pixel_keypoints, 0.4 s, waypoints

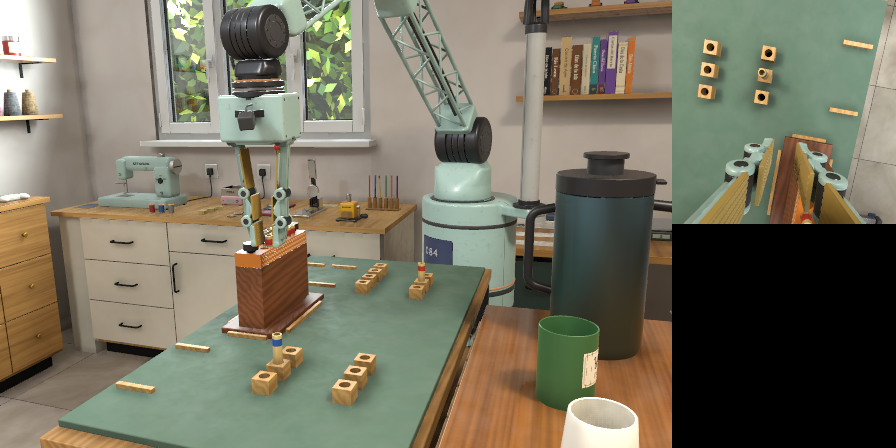R -122 14 1045, 3 97 24, -95 -4 31, 30. Base. Camera 453, -3 -98 -20

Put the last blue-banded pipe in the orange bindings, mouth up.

R429470404444582395422576412 B500500500
